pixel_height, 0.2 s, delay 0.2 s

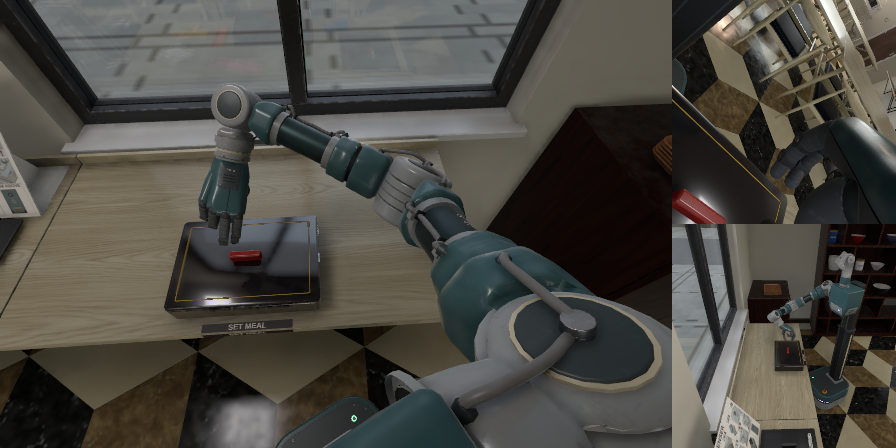R -205 511 336, -32 94 -10, 6 -8 -99, 34, tips 15 22 124, 24 72 126, 6 71 125, -10 40 65, -21 39 59. Base. Head -29 56. Camera 701, 0 83 56, 100 0 0

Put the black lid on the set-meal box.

done
